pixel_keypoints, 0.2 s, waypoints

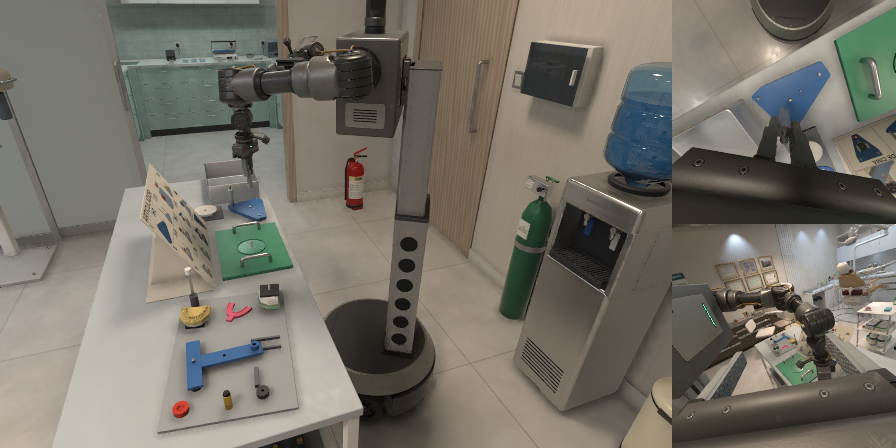R -204 -603 1576, -20 54 -82, -98 -8 18, 110. L -342 -202 1571, 0 88 48, -36 45 -82, 16. Base. Camera 749, 0 -88 -48

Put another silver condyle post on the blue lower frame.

R456259500 L414382532416426535418423527 B500500500
